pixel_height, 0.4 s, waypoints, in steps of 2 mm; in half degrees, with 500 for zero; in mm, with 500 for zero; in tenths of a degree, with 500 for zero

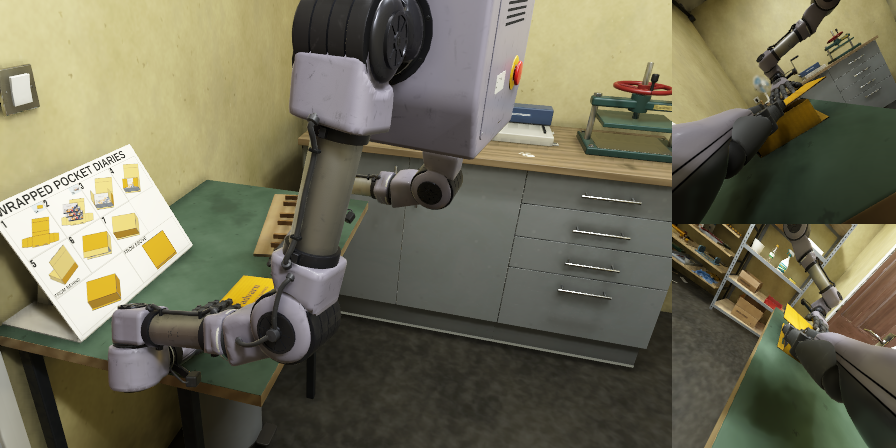R -58 666 1074, -11 96 -26, -36 -28 -89, 29, tips 56 104 75, 30 143 97, 5 152 103, -20 145 97, -44 121 86. L -212 682 802, 25 87 43, -24 49 -84, 30, tips 55 -104 74, 30 -143 97, 5 -154 101, -20 -145 97, -44 -123 85. Base. Camera 1518, 1 44 90, 100 -3 0

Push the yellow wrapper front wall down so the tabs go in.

R316283438491510504501t501500500i500500501m500501499r501499501l500500500 L217355417499500500499t500500500i500502502m500501501r500501502l500499500 B500500500
